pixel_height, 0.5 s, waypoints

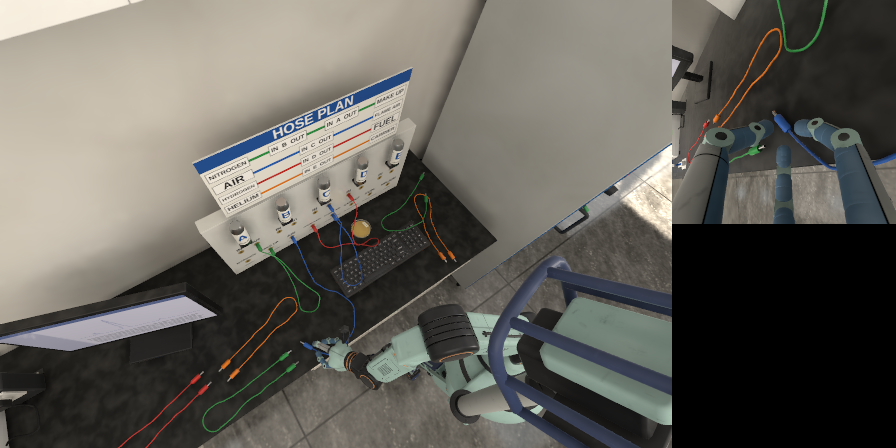R -44 1162 114, -67 66 34, 60 75 -28, 29, tips 0 -22 146, 19 11 147, -20 11 147. Base. Camera 1216, 1 89 46, 100 -1 0

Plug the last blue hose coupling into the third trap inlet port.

R309345027500502502501t500500500i500500500m500500500
